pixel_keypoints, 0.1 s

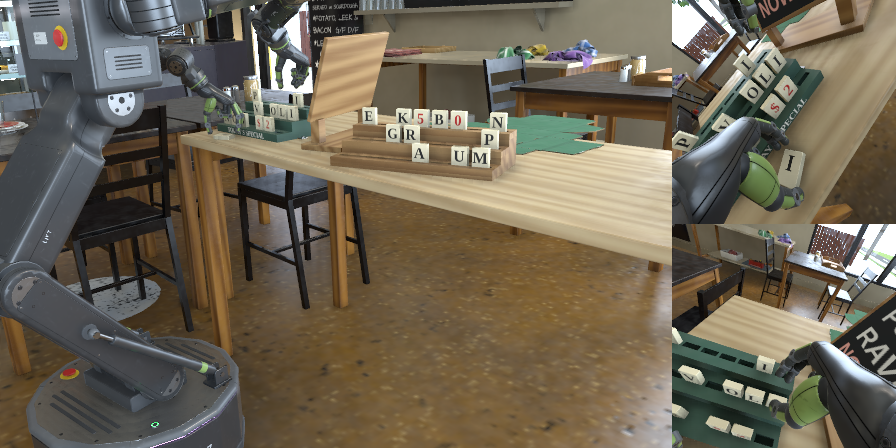R -137 -402 1824, -18 78 59, 81 -22 55, 31, tips 15 24 124, 24 70 125, 6 70 125, -10 40 66, -22 39 60. L -333 -281 1884, 2 95 31, -95 11 -28, 62, tips 15 -9 124, 24 -85 125, 7 -86 125, -10 -40 66, -21 -39 60. Base. Camera 1127, -4 -95 -32

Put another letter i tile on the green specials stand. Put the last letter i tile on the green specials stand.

R458230500443291499460288501t500500500i500500500m500501500r500500500l501500500 L384295500377359495398353507t500500500i500500500m500500500r500500500l500500500 B500500500
